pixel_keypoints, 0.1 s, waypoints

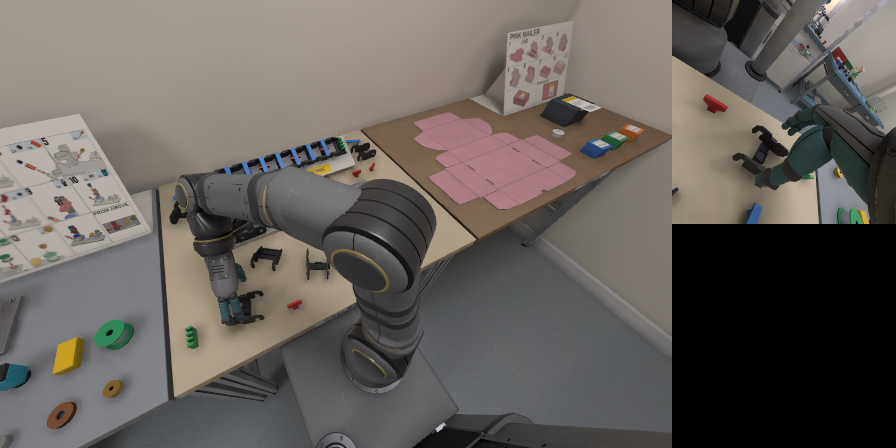R -190 146 474, 0 62 78, 14 77 -62, 70, tips 13 -2 104, 18 81 105, 3 80 105. Base. Head -27 52. Camera 1375, 0 -62 -78

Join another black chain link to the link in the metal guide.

R381569492405582490404643499t500500500i500499500m500500500 B501500501 E501500
